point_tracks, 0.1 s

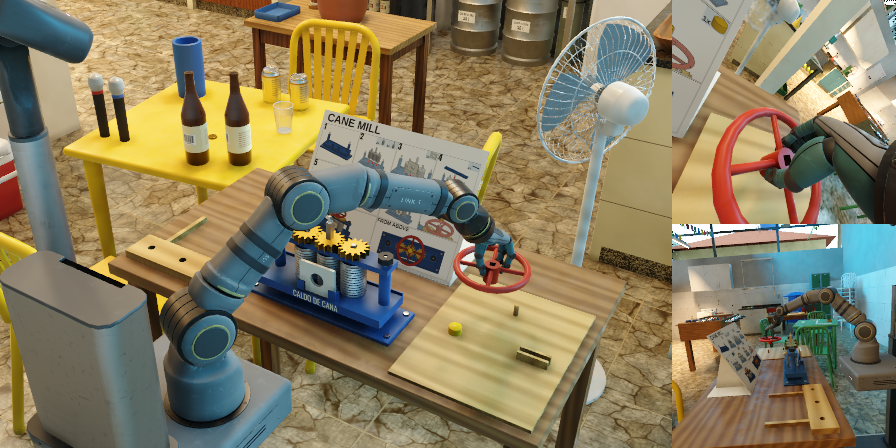R 308 87 1530, 1 85 53, 90 -24 37, 23, tips 13 21 104, 18 56 105, 3 57 105. Base. Camera 985, 0 -85 -52
0: (496.0, 215.3, 1.467)
1: (481.2, 269.9, 1.522)
2: (498.9, 264.2, 1.538)
3: (0.013, 0.021, 0.104)
4: (0.018, 0.056, 0.105)
5: (0.003, 0.057, 0.105)
base: (0.000, 0.000, 0.000)

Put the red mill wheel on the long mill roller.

0: (466.5, 200.2, 1.459)
1: (456.4, 255.6, 1.514)
2: (466.1, 250.5, 1.529)
3: (0.014, 0.040, 0.098)
4: (0.017, 0.043, 0.101)
5: (0.004, 0.051, 0.103)
